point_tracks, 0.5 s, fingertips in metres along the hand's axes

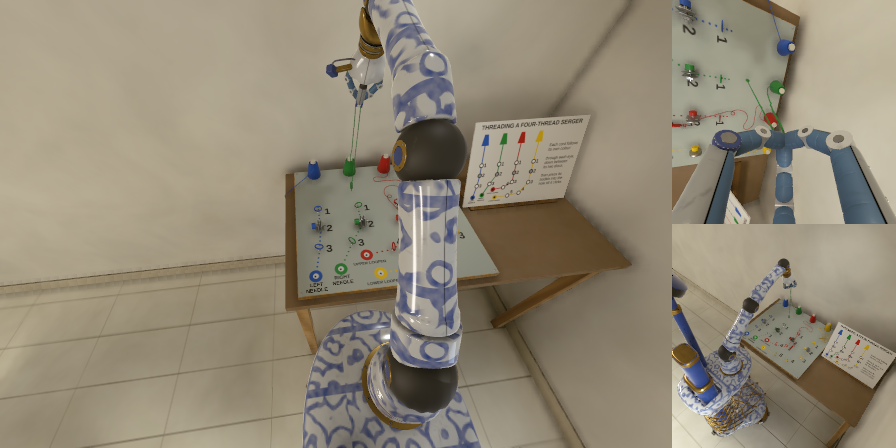R 65 -344 670, -8 24 97, 18 -95 25, 0, tips 0 -6 135, 5 4 135, -6 4 135. Base. Head -6 51. Camera 1457, 0 -62 -78
0: (367.7, 59.8, 0.554)
1: (357.9, 101.5, 0.667)
2: (359.0, 95.6, 0.672)
3 thumb: (0.000, -0.006, 0.135)
4 index: (0.005, 0.004, 0.135)
5 middle: (-0.006, 0.004, 0.135)
base: (0.000, 0.000, 0.000)
head: (-0.113, 0.897)

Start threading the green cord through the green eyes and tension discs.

0: (368.6, 62.4, 0.555)
1: (358.7, 103.7, 0.669)
2: (359.8, 97.7, 0.674)
3 thumb: (0.000, 0.001, 0.130)
4 index: (-0.003, -0.002, 0.129)
5 middle: (0.002, -0.001, 0.129)
head: (-0.111, 0.897)
